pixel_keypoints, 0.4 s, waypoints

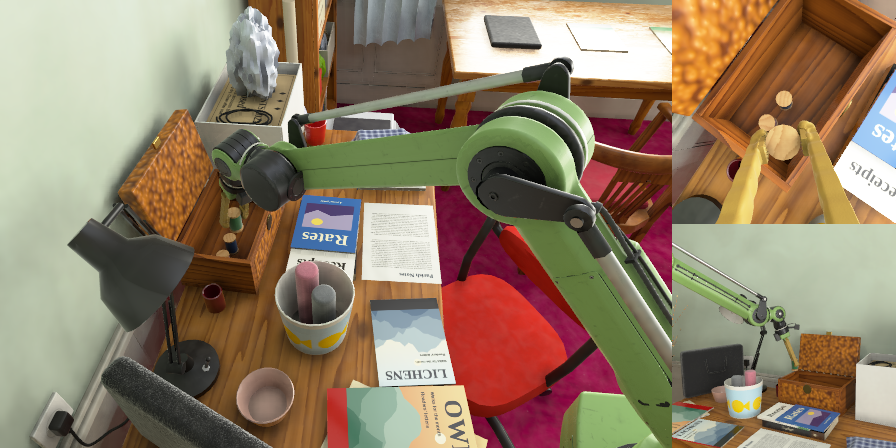R -241 -17 1127, -22 45 87, 79 -45 43, 32. Camera 1006, 0 -70 -72

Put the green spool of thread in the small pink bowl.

R413519405398568407413548411
